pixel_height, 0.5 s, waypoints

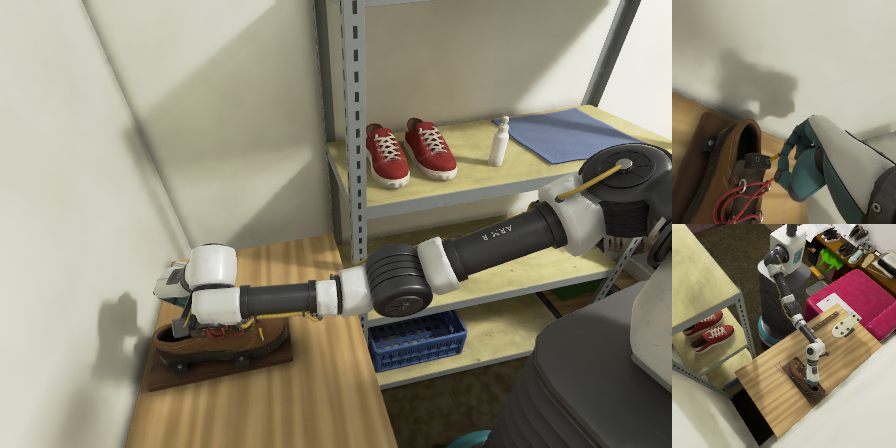R -359 575 473, -11 95 30, -97 -17 18, 0, tips 18 38 107, 19 51 108, 6 44 65, -10 42 58, -21 41 53. Base. Camera 734, -4 62 78, 100 6 0

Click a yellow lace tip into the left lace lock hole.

R188307146500500500500t500505498i501495497m500500500r500500500l500501500 B500500500
